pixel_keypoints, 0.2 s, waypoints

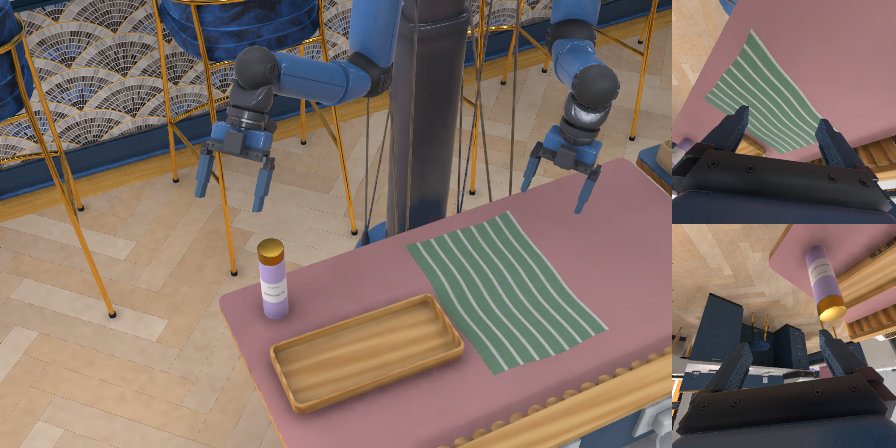R -183 -45 1427, -22 97 13, 96 24 -17, 94. L 404 -55 1550, -18 81 55, 87 39 -29, 94. Base. Camera 1201, -1 -71 -70

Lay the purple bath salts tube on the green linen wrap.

R446372507391449504445487490 L737369525736473516687428528 B500500500
